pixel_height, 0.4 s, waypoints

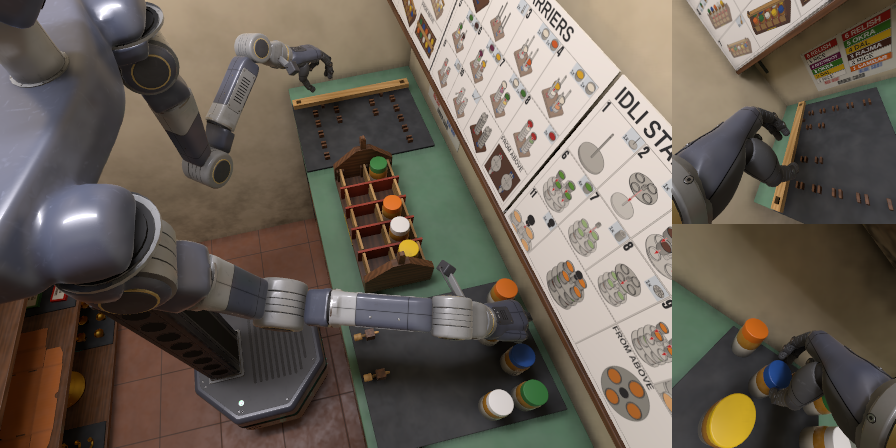R 286 851 264, 14 99 3, 97 -14 21, 48, tips 15 16 124, 24 78 126, 6 78 125, -10 40 66, -21 39 59. L -93 752 944, 25 96 10, -72 25 -65, 45, tips 15 -17 124, 24 -77 125, 6 -77 125, -10 -41 66, -22 -39 59. Base. Camera 944, -5 85 52, 100 6 0

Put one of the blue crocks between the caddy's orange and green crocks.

R496324088499500500479t501515498i499494499m500494498r500500496l501500497 L319080191500500500501t500500500i500500500m500500500r500500500l500500500 B500500500
